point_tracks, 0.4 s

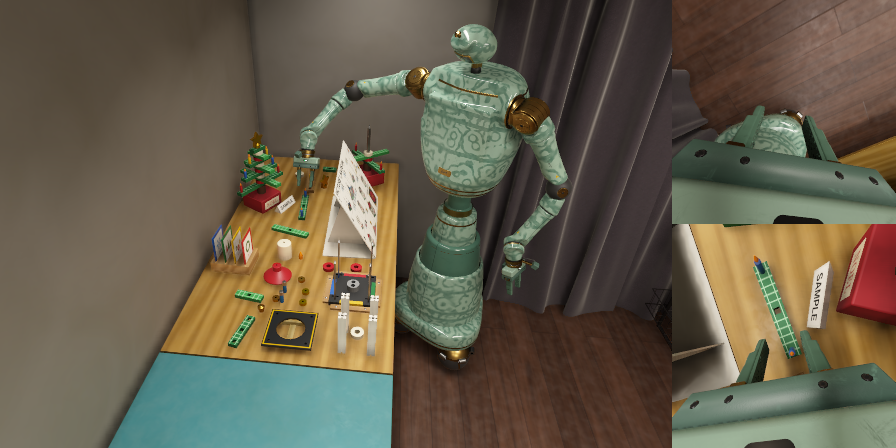R -140 -180 2185, -9 98 18, -98 -12 16, 45. L 749 270 2049, 16 87 46, -72 43 -55, 54. Base. Camera 1954, 0 -83 -56
0: (305.9, 156.2, 2.163)
1: (310.9, 183.7, 2.179)
2: (296.9, 182.3, 2.190)
10: (512.8, 263.4, 1.994)
11: (508.1, 291.5, 2.029)
12: (517.1, 282.7, 2.070)
base: (0.000, 0.000, 0.000)

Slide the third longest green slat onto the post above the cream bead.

0: (303.4, 165.5, 2.141)
1: (310.5, 192.6, 2.168)
2: (296.0, 192.2, 2.170)
